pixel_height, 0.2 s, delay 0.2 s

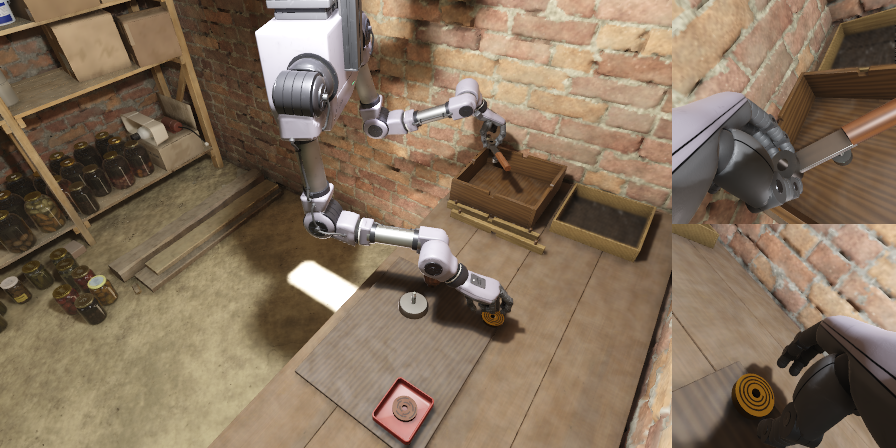R 338 914 659, 25 96 -11, 93 -27 -26, 59, tips 15 10 124, 24 83 125, 5 84 125, -11 40 66, -27 38 60. L 501 795 1285, 2 100 -6, -99 1 -15, 22, tips 15 -28 124, 22 -65 124, 5 -65 124, -12 -43 56, -28 -40 51. Base. Camera 982, -5 66 75, 100 8 0

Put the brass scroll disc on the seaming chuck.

R493310043511499525496t500502500i500499500m500498501r500500500l500500500 L490142188500500500485t503471490i499515494m500513495r500500500l500500500 B500500500
